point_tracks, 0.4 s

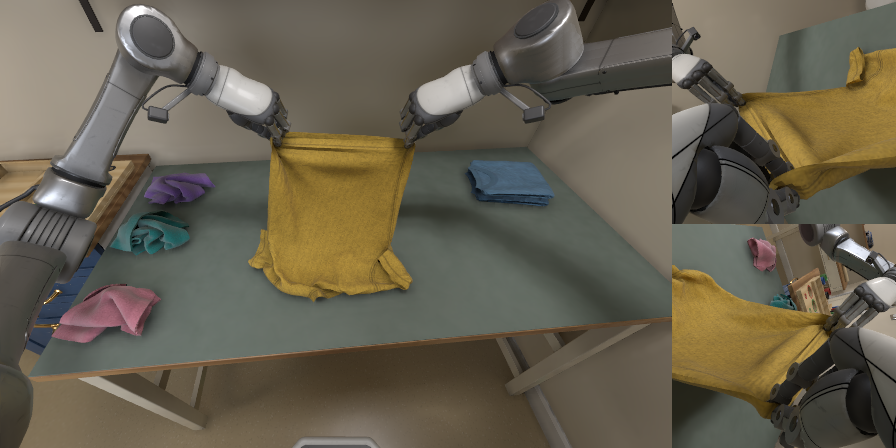R 160 -178 569, -13 20 97, -97 18 -17, 0, tips 20 60 129, 28 66 138, 6 46 130, -11 51 131. L -131 -179 571, 14 19 97, -96 -19 18, 0, tips 19 -53 131, 26 -64 137, 6 -57 135, -12 -52 131. Base. Head 0 46. Camera 1347, 0 -69 -72
0: (444.3, 97.5, 0.452)
1: (418.6, 134.6, 0.570)
2: (409.5, 135.8, 0.567)
3: (0.020, 0.060, 0.129)
4: (0.028, 0.066, 0.138)
5: (0.006, 0.046, 0.130)
6: (-0.011, 0.051, 0.131)
10: (243.4, 97.9, 0.455)
11: (266.0, 134.2, 0.573)
12: (275.1, 135.5, 0.569)
13: (0.019, -0.053, 0.131)
14: (0.026, -0.064, 0.137)
15: (0.006, -0.057, 0.135)
16: (-0.012, -0.052, 0.131)
base: (0.000, 0.000, 0.000)
head: (0.001, 0.801)

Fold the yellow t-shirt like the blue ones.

0: (469.2, 62.6, 0.374)
1: (431.6, 114.5, 0.491)
2: (421.4, 116.1, 0.487)
3: (0.023, 0.081, 0.116)
4: (0.020, 0.035, 0.125)
5: (0.006, 0.046, 0.129)
6: (-0.011, 0.052, 0.132)
10: (220.9, 63.7, 0.375)
11: (254.5, 114.4, 0.492)
12: (264.8, 116.0, 0.488)
13: (0.022, -0.080, 0.115)
14: (0.020, -0.035, 0.124)
15: (0.006, -0.048, 0.130)
16: (-0.012, -0.052, 0.132)
